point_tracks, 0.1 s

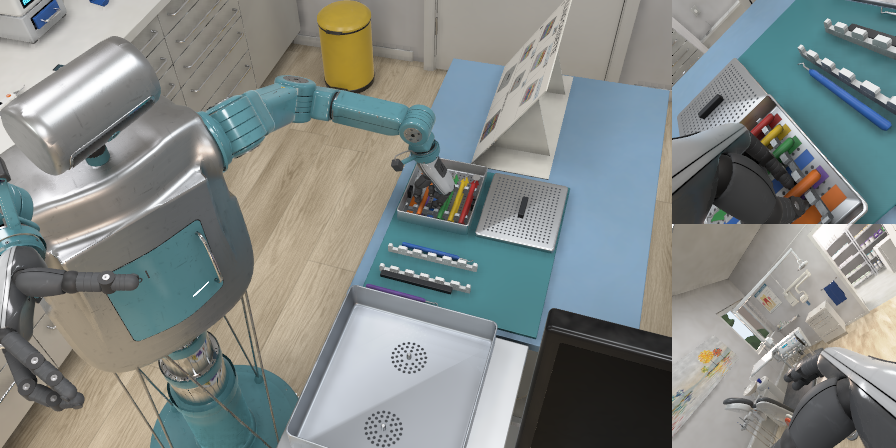R -223 104 640, 95 24 -18, -30 80 -52, 96, tips 15 -12 123, 21 106 124, 4 106 125. L 210 -53 1623, -27 52 81, -89 -45 -1, 5, tips 15 -32 124, 15 -61 125, 6 -44 74. Base. Camera 1233, -9 -66 -75
0: (-13.8, 300.7, 0.662)
1: (125.2, 281.6, 0.670)
2: (65.2, 391.5, 0.609)
3: (0.015, -0.012, 0.123)
4: (0.021, 0.106, 0.124)
5: (0.004, 0.106, 0.125)
10: (444.0, 171.2, 1.526)
11: (419.0, 198.5, 1.622)
12: (428.4, 203.2, 1.623)
13: (0.015, -0.032, 0.124)
14: (0.015, -0.061, 0.125)
15: (0.006, -0.044, 0.074)
base: (0.000, 0.000, 0.000)

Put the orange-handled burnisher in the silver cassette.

0: (-13.4, 300.8, 0.662)
1: (125.6, 281.7, 0.670)
2: (65.7, 391.6, 0.609)
10: (444.0, 171.2, 1.526)
11: (419.9, 199.0, 1.623)
12: (427.5, 202.8, 1.623)
13: (0.015, -0.037, 0.124)
14: (0.015, -0.057, 0.125)
15: (0.006, -0.043, 0.074)
